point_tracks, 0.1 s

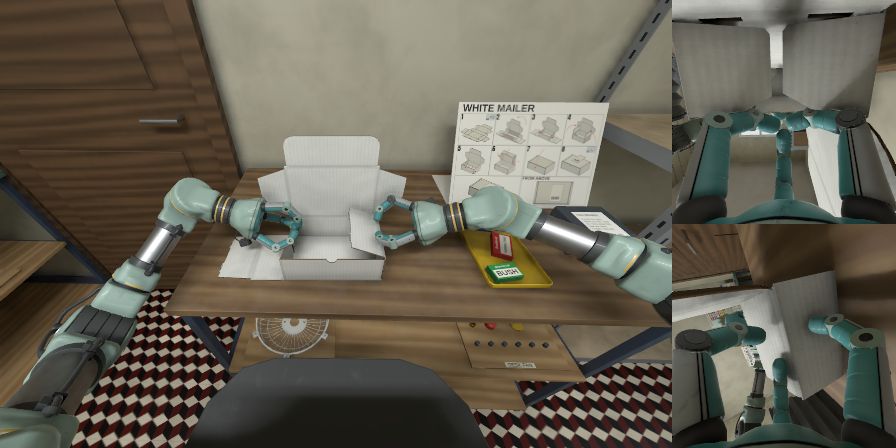R 97 17 575, -87 19 46, 19 98 -4, 48, tips 0 -30 134, 37 18 144, -23 8 130. L -83 14 565, 94 27 21, -14 -25 96, 10, tips 0 11 129, 8 -9 129, -14 -9 132. Base. Head 1 42. Camera 473, 0 -75 -66
0: (430.3, 220.6, 0.520)
1: (373.8, 216.1, 0.577)
2: (379.4, 244.6, 0.574)
3: (0.000, -0.030, 0.134)
4: (0.037, 0.018, 0.144)
5: (-0.023, 0.008, 0.130)
10: (245.9, 214.9, 0.540)
11: (299.0, 227.3, 0.580)
12: (299.1, 230.9, 0.551)
13: (0.000, 0.011, 0.129)
14: (0.008, -0.009, 0.129)
15: (-0.014, -0.009, 0.132)
base: (0.000, 0.000, 0.000)
head: (0.011, 0.726)

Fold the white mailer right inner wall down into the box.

0: (426.3, 225.5, 0.531)
1: (371.4, 223.8, 0.584)
2: (375.4, 245.2, 0.581)
3: (0.000, -0.028, 0.132)
4: (0.029, 0.017, 0.144)
5: (-0.021, 0.012, 0.131)
10: (247.4, 219.2, 0.551)
11: (299.6, 230.6, 0.592)
12: (299.6, 234.9, 0.556)
13: (0.000, 0.017, 0.132)
14: (0.014, -0.008, 0.132)
15: (-0.015, -0.009, 0.132)
